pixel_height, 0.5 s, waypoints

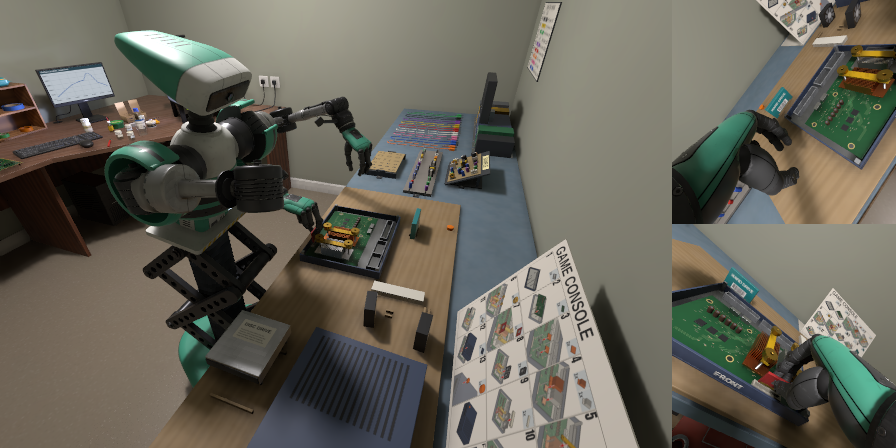R -73 576 835, 33 93 -17, 88 -36 -32, 0, tips 15 40 123, 23 52 125, 6 53 124, -10 43 56, -22 42 51. L 65 481 1064, 1 100 0, -71 0 70, 32, tips 15 -23 124, 24 -70 125, 6 -70 125, -10 -40 66, -21 -39 60. Base. Camera 644, -1 55 83, 100 1 0

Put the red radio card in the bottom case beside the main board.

R314230064502502506500t505532484i495479489m498484491r500500500l501499501 L355169163500500500501t500500500i500499500m500500500r500500500l500500499 B500500500
